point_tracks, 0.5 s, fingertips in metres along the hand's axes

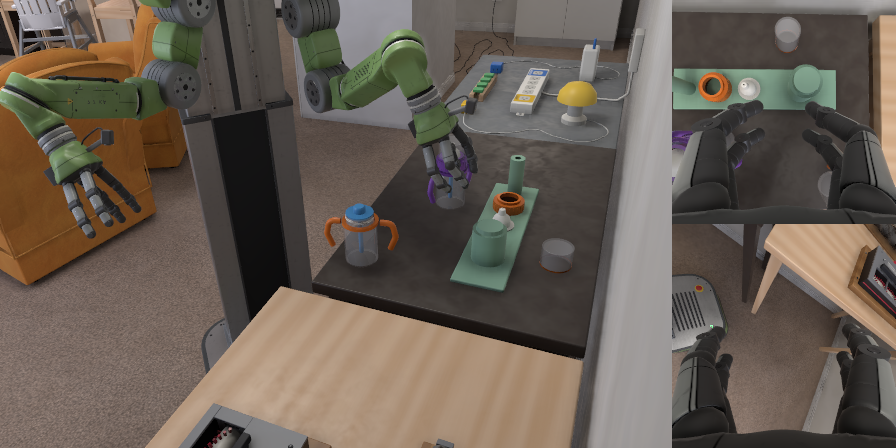R -401 -11 1061, 54 83 16, 1 18 -98, 126, tips 18 -74 147, 18 74 147, -18 74 147, -18 -74 147. L 239 -92 1136, 46 84 29, -44 50 -75, 46, tips 18 31 147, 18 -31 147, -18 -31 146, -18 31 146. Base. Camera 1516, -7 -84 -53
0: (72.2, 161.0, 1.043)
1: (126.5, 210.7, 1.133)
2: (97.1, 224.3, 0.989)
3 thumb: (0.018, -0.074, 0.147)
4 index: (0.018, 0.074, 0.147)
5 middle: (-0.018, 0.074, 0.147)
6 ring: (-0.018, -0.074, 0.147)
10: (432.7, 120.3, 1.101)
11: (453.6, 183.1, 1.111)
12: (463.3, 168.1, 1.160)
13 thumb: (0.018, 0.031, 0.147)
14 index: (0.018, -0.031, 0.147)
15 middle: (-0.018, -0.031, 0.146)
16 ring: (-0.018, 0.031, 0.146)
base: (0.000, 0.000, 0.000)

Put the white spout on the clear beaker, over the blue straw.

0: (72.4, 161.1, 1.042)
1: (126.6, 210.7, 1.133)
2: (97.3, 224.4, 0.989)
10: (475.6, 138.9, 1.139)
11: (506.9, 192.4, 1.161)
12: (500.8, 176.6, 1.217)
14 index: (0.018, -0.031, 0.146)
